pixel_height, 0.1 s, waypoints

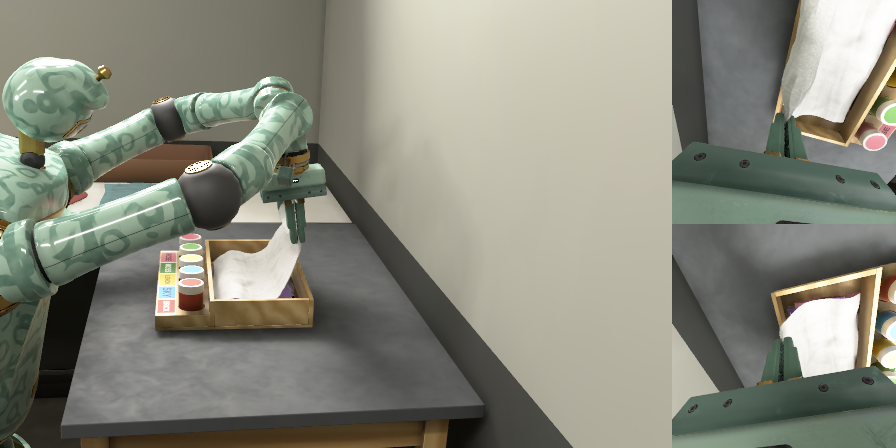R -42 432 1328, 14 99 3, -97 14 -19, 3. L -78 432 1522, 13 99 2, -97 13 -18, 3. Base. Camera 585, 2 29 96, 100 -6 0

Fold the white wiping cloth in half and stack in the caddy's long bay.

R286237147500500500499 L273207146500500500502 B500501500
